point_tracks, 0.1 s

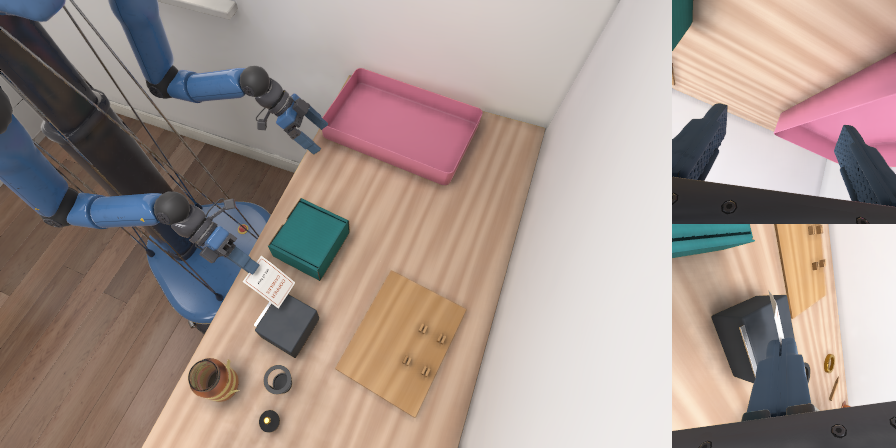R -200 102 1026, 74 61 27, 44 -14 -89, 0. L -49 -244 1206, 70 53 48, 17 -78 60, 94. Base. Camera 1123, -6 -46 -89
0: (209.1, 235.4, 0.993)
1: (249.6, 266.4, 1.034)
2: (251.8, 266.0, 1.017)
10: (284.7, 107.0, 1.148)
11: (321.2, 122.1, 1.240)
12: (313.1, 149.2, 1.172)
base: (0.000, 0.000, 0.000)

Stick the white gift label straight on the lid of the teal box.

0: (220.2, 218.5, 1.011)
1: (259.5, 249.4, 1.054)
2: (261.9, 248.7, 1.036)
10: (284.6, 107.0, 1.148)
11: (321.2, 122.0, 1.240)
12: (313.0, 149.1, 1.172)
